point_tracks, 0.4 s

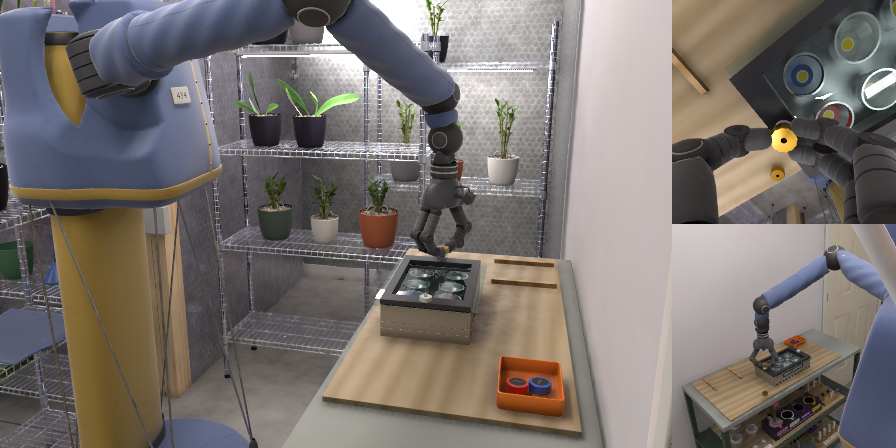R 245 66 1461, 2 97 25, -82 16 -55, 16, tips 0 -23 158, 15 16 160, -15 16 159. Base. Camera 551, -1 -97 -26
0: (442.6, 201.0, 1.431)
1: (446.9, 250.4, 1.471)
2: (435.3, 253.2, 1.451)
3: (0.000, -0.023, 0.158)
4: (0.015, 0.016, 0.160)
5: (-0.015, 0.016, 0.159)
base: (0.000, 0.000, 0.000)

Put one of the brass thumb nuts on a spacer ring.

0: (442.2, 201.0, 1.432)
1: (445.6, 252.0, 1.460)
2: (436.0, 251.5, 1.465)
3: (0.000, -0.015, 0.154)
4: (0.015, 0.010, 0.157)
5: (-0.015, 0.009, 0.156)
